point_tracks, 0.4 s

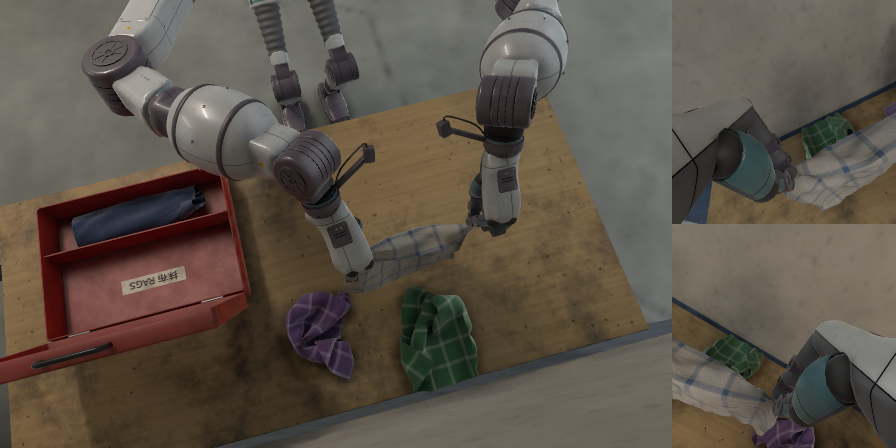R 40 63 955, 13 26 96, 30 91 -28, 0, tips 21 48 154, 29 64 155, 5 58 153. L 271 -12 970, -7 33 94, -30 -91 29, 0, tips 20 -49 154, 30 -60 154, 7 -63 154. Base. Camera 2020, -4 -29 -96
0: (349.6, 242.2, 0.840)
1: (354.5, 251.1, 0.958)
2: (357.8, 260.9, 0.952)
3: (0.021, 0.048, 0.154)
4: (0.029, 0.064, 0.155)
5: (0.005, 0.058, 0.153)
10: (498.0, 193.1, 0.857)
11: (473.0, 212.1, 0.973)
12: (476.9, 221.5, 0.967)
13: (0.020, -0.049, 0.154)
14: (0.030, -0.060, 0.154)
15: (0.007, -0.063, 0.154)
base: (0.000, 0.000, 0.000)

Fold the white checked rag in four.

0: (343.4, 224.0, 0.888)
1: (348.8, 235.0, 1.006)
2: (351.9, 244.1, 1.000)
3: (0.025, 0.082, 0.139)
4: (0.029, 0.042, 0.145)
5: (0.007, 0.050, 0.148)
10: (484.3, 177.6, 0.906)
11: (462.1, 197.8, 1.022)
12: (465.8, 206.6, 1.016)
13: (0.025, -0.082, 0.139)
14: (0.028, -0.040, 0.144)
15: (0.007, -0.052, 0.149)
